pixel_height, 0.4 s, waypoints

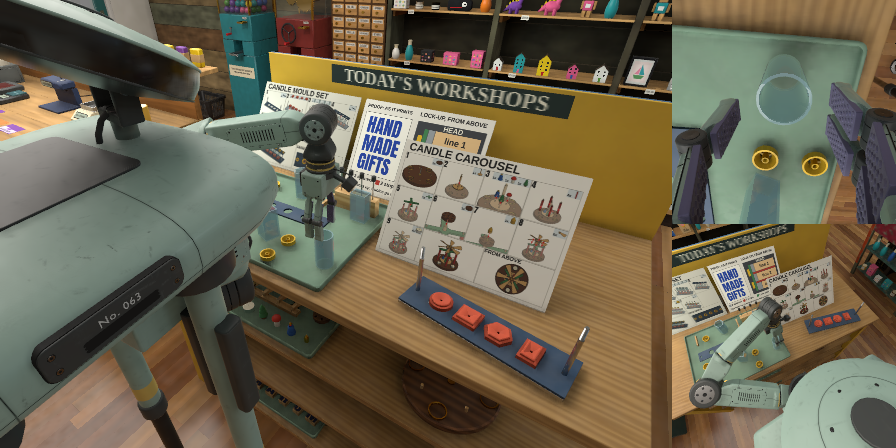R -39 524 772, 0 100 0, -47 0 -88, 68. Base. Camera 652, -1 56 83, 100 2 0

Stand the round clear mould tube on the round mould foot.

R323237087500500500500
